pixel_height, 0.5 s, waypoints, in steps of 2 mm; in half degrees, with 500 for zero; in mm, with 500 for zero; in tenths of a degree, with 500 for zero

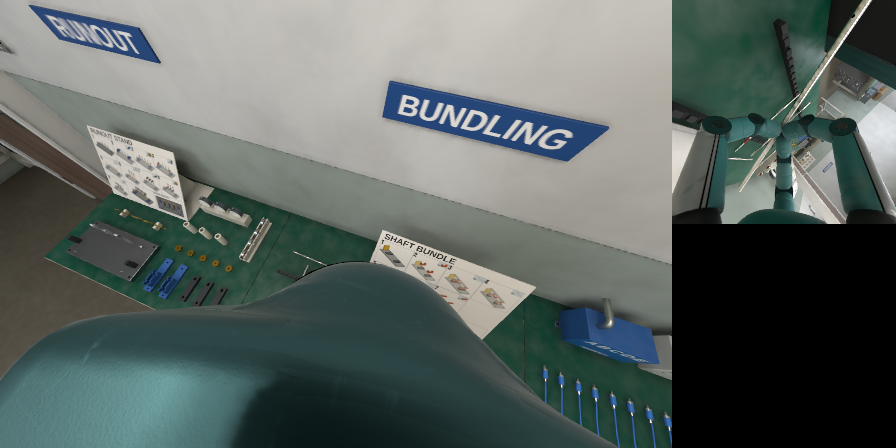R 71 751 50, -72 67 -15, -66 -74 -15, 3, tips 0 -13 137, 7 4 137, -7 4 137. Base. Camera 1639, 0 88 47, 100 0 0

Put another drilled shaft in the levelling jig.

R388348447496567477497t500504498i495497496m504497497 B500500500
